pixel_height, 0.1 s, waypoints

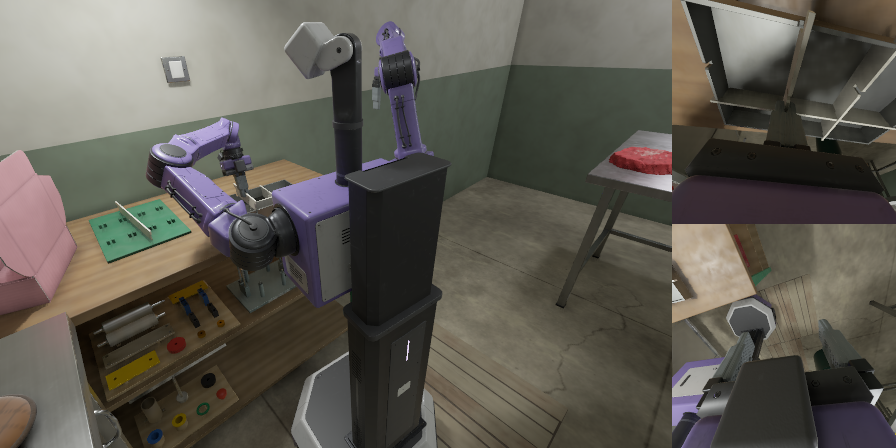R 180 217 1237, 0 100 0, 82 0 57, 94. L -335 459 1023, 16 96 -21, 81 0 59, 3. Base. Camera 537, -2 50 86, 100 4 0

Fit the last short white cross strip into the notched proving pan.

R386103320500500500500 L244197062501499500497 B500500500
